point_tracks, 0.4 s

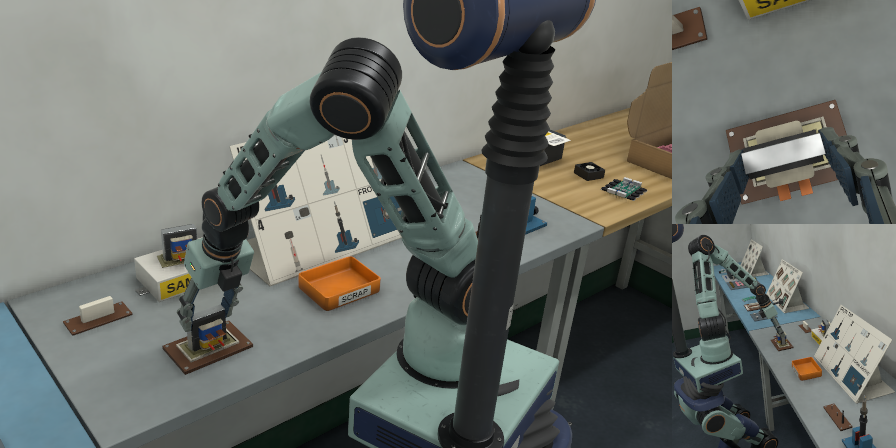R -231 159 1355, -25 67 70, 81 -26 53, 68. Camera 1675, 3 -88 -48
0: (215.3, 269.5, 1.271)
1: (183.7, 319.7, 1.332)
2: (227.8, 303.9, 1.378)

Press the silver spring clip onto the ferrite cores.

0: (215.0, 275.9, 1.279)
1: (186.6, 324.6, 1.343)
2: (224.6, 310.8, 1.383)
